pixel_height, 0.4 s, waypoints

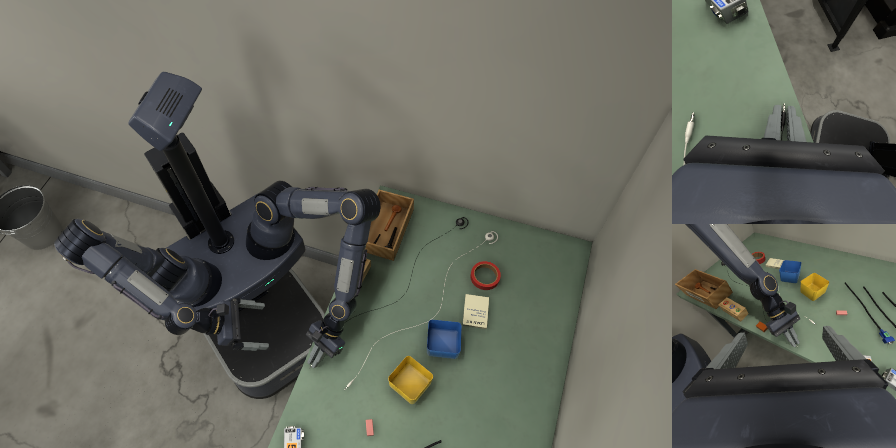R -335 1470 595, 81 57 12, 16 -3 -99, 110. L -223 1735 578, -47 73 -49, -72 0 69, 8. Camera 1751, -7 85 53, 100 9 0

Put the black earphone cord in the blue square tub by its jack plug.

R260324285500500500500 L312360020500500500492
